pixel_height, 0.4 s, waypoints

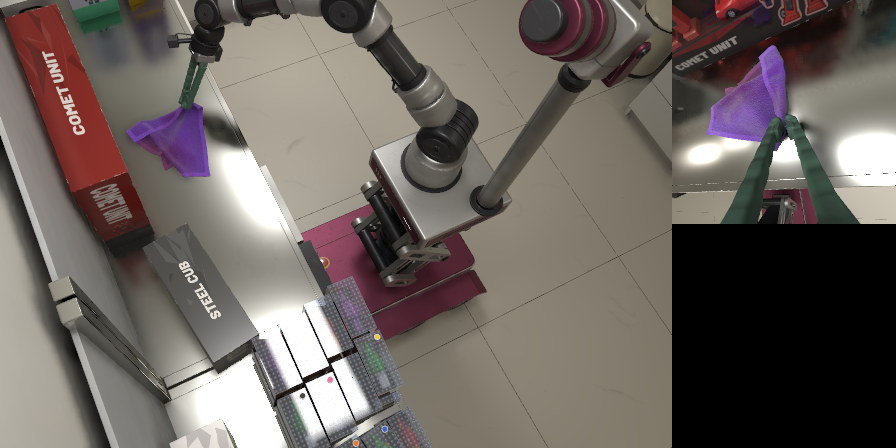R -251 1401 931, -32 86 -39, -45 22 87, 3. Camera 1837, 9 91 39, 100 -10 0

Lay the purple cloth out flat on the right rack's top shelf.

R185097430501491502503
